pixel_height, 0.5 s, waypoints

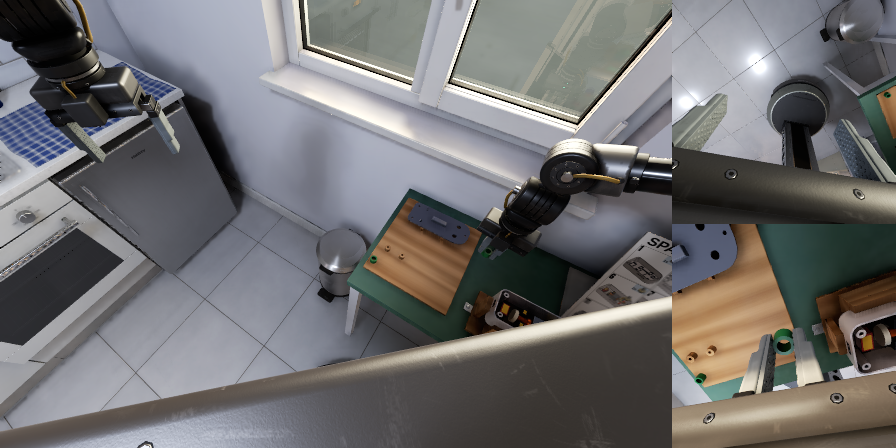R 387 626 329, 0 100 1, 76 0 -65, 19. L -334 318 358, 0 100 0, 98 0 18, 110. Base. Camera 799, 0 84 55, 100 0 0

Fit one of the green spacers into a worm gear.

R567309173499513501491 L134148481500500500500 B500500500
